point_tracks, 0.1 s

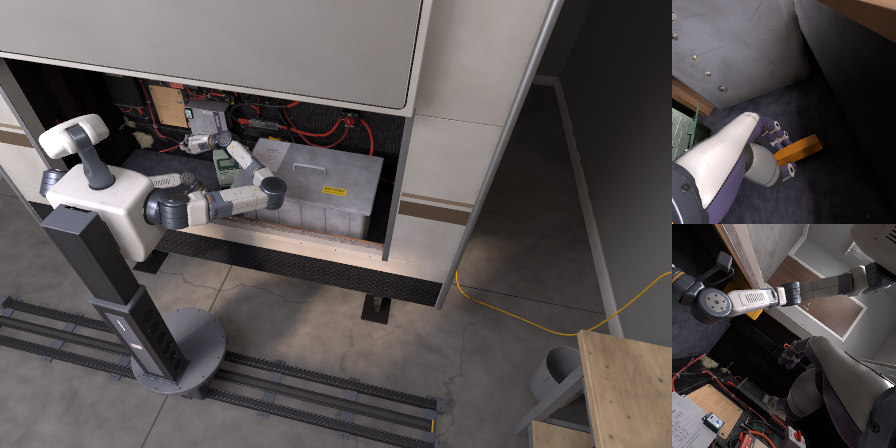R -613 -359 1803, -55 -48 68, -80 54 -26, 53, tips 15 13 124, 24 81 125, 6 81 125, -10 40 66, -22 39 60. L -594 -51 2077, -2 81 59, -100 1 -5, 20, tips 15 -29 124, 23 -66 125, 6 -64 124, -10 -40 61, -21 -40 55. Base. Camera 1536, 2 -67 -74
0: (201.1, 149.4, 1.722)
1: (199.4, 135.1, 1.813)
2: (184.2, 143.4, 1.794)
3: (0.015, 0.013, 0.124)
4: (0.024, 0.081, 0.125)
5: (0.006, 0.081, 0.125)
6: (-0.010, 0.040, 0.066)
7: (-0.022, 0.039, 0.060)
10: (210.7, 191.9, 2.007)
11: (210.4, 212.7, 2.076)
12: (218.7, 212.6, 2.078)
13: (0.015, -0.029, 0.124)
14: (0.023, -0.066, 0.125)
15: (0.006, -0.064, 0.124)
16: (-0.010, -0.040, 0.061)
17: (-0.021, -0.040, 0.055)
base: (0.000, 0.000, 0.000)

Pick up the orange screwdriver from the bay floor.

0: (201.1, 149.4, 1.722)
1: (199.4, 135.1, 1.813)
2: (184.1, 143.4, 1.794)
7: (-0.021, 0.039, 0.060)
10: (210.7, 191.8, 2.006)
11: (212.0, 212.6, 2.076)
12: (217.2, 212.6, 2.078)
13: (0.017, -0.052, 0.116)
14: (0.022, -0.053, 0.121)
15: (0.006, -0.053, 0.119)
16: (-0.010, -0.040, 0.059)
17: (-0.021, -0.040, 0.054)
